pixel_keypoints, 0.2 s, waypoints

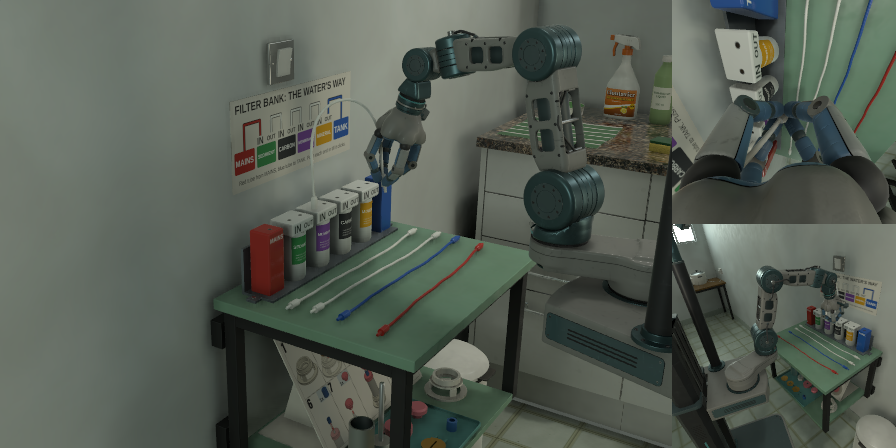R 108 -105 1836, -28 86 43, 23 49 -84, 8, tips 0 -13 157, 12 0 157, 0 14 157, -15 0 157. Camera 719, 1 -94 -34

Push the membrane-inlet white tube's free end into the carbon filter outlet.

R553354504530420504532427508t500527482i460500468m500461470r540500469
